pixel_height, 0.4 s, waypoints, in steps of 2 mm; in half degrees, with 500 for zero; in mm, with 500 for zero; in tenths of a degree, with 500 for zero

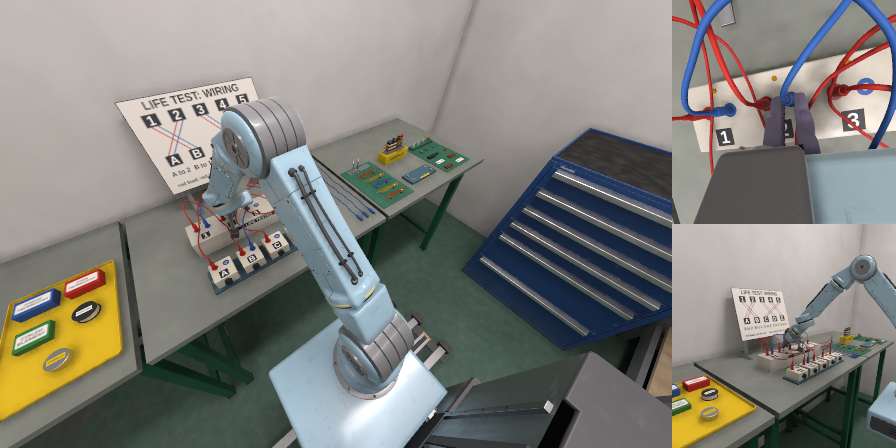R -370 540 553, -38 76 53, 81 0 59, 11. Base. Camera 1497, 0 74 67, 100 0 0

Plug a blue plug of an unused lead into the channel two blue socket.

R229211474500500500489 B500500500
